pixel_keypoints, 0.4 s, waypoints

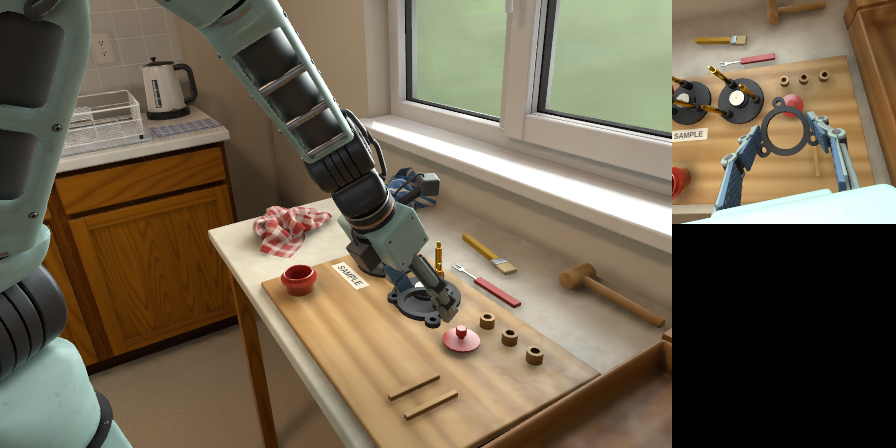R 129 106 716, 46 65 61, 58 30 -76, 78. Camera 529, -8 -90 -42

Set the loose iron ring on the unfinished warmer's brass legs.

R566457615565518599611539631
